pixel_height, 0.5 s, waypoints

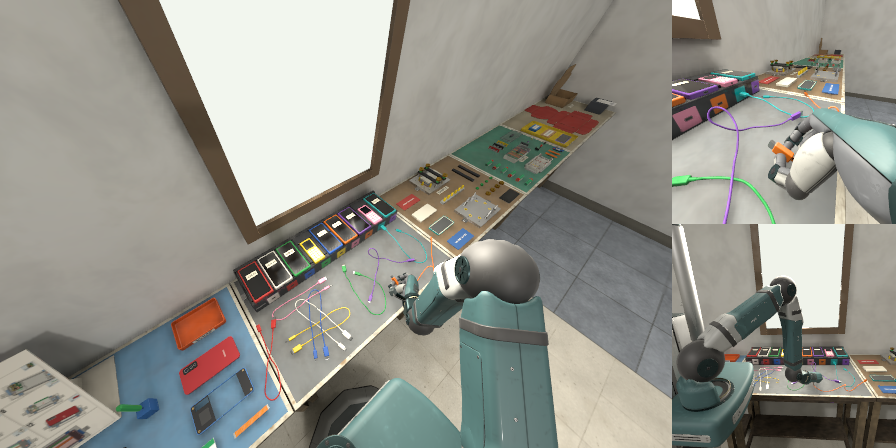R 220 798 380, -44 76 48, 72 -1 69, 0, tips 21 37 106, 19 55 107, 7 45 62. Base. Head 52 50. Camera 825, 0 77 64, 100 0 0

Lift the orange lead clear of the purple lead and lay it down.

R389283005496495497500t500507497i501493496m500500500 B500500500
